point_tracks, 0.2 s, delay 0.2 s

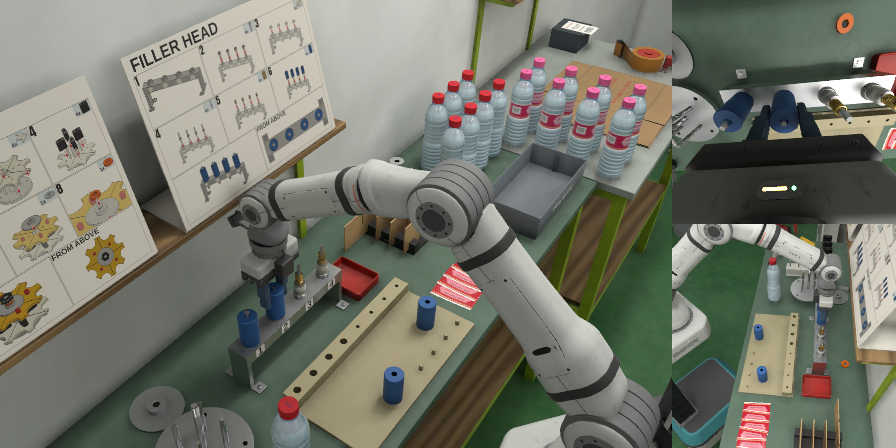R -121 139 1309, 1 78 63, 60 -51 62, 37. Base. Camera 1084, -1 -78 -63
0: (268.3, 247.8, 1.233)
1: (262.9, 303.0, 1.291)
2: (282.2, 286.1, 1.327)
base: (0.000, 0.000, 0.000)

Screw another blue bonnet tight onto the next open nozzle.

0: (268.5, 249.7, 1.236)
1: (264.9, 303.2, 1.297)
2: (280.8, 289.2, 1.326)
